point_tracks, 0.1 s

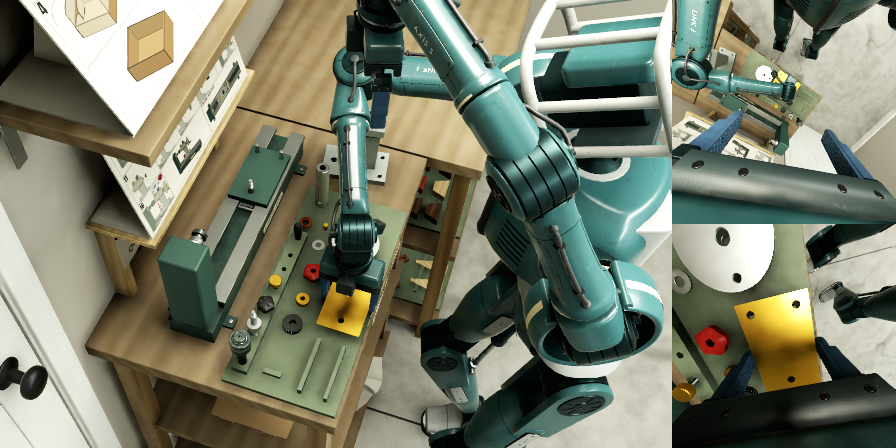R 25 139 1498, -4 59 80, 95 28 -16, 84. L 54 -187 1085, -4 59 80, 3 81 -59, 110. Base. Camera 1324, 4 -59 -80
0: (351.6, 261.3, 1.402)
1: (322.3, 288.5, 1.506)
2: (374.2, 304.4, 1.490)
10: (381.9, 17.3, 0.989)
11: (377.3, 121.8, 1.047)
12: (371.7, 55.2, 1.124)
base: (0.000, 0.000, 0.000)

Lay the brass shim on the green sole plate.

0: (351.9, 259.4, 1.397)
1: (324.9, 287.5, 1.501)
2: (371.9, 302.0, 1.486)
